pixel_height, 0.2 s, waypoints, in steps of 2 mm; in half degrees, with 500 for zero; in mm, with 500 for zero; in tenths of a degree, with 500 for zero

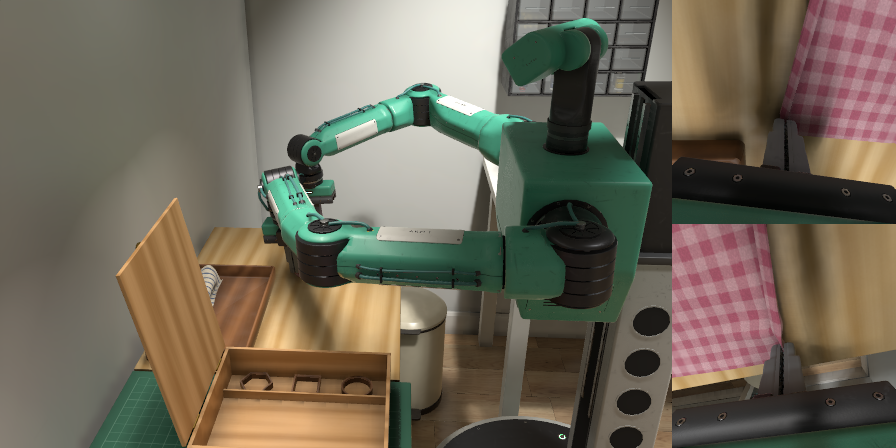R -66 770 1550, 11 99 -2, -97 11 21, 2. L -112 773 1350, 11 99 0, 97 -10 -20, 1. Base. Camera 1575, -1 44 90, 100 2 0

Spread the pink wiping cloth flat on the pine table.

R302225400501500508498 L278266399500500509499 B500500500
